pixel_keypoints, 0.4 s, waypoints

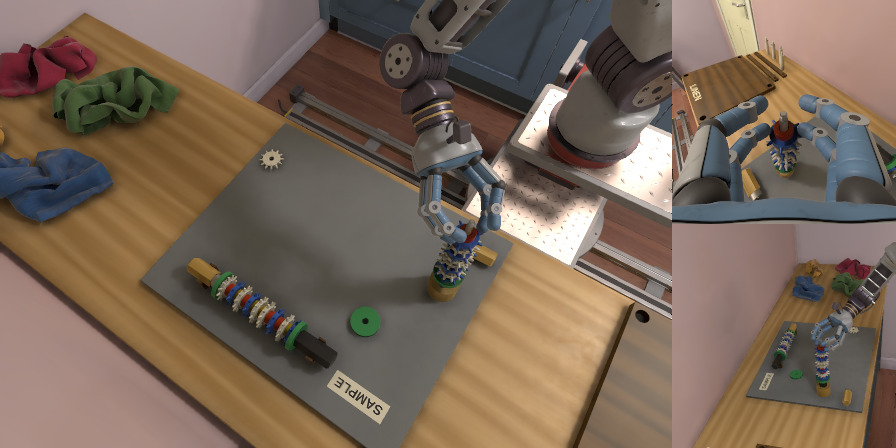R 191 5 662, 31 95 -4, -94 30 -13, 33, tips 18 -25 146, 18 25 146, -18 24 146, -18 -25 147. Base. Camera 853, -4 -47 -88

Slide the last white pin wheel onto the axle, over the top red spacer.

R591351526635458527598475526t500498500i500502500m500502500r500498500 B500500500
